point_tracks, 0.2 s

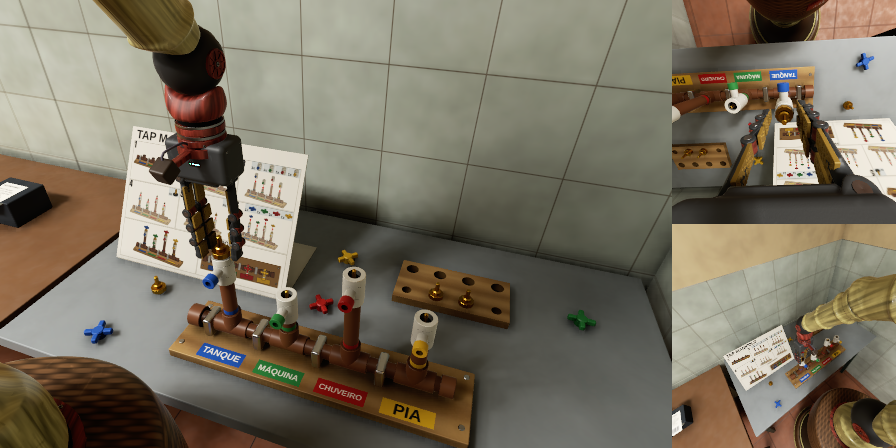R -181 31 677, -2 83 56, -94 -20 26, 41. Base. Camera 638, 2 -82 -57
0: (208.1, 174.8, 0.610)
1: (236.7, 247.0, 0.669)
2: (202.7, 238.8, 0.685)
base: (0.000, 0.000, 0.000)

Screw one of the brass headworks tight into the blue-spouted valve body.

0: (208.1, 174.7, 0.609)
1: (239.2, 240.7, 0.682)
2: (199.1, 244.7, 0.671)
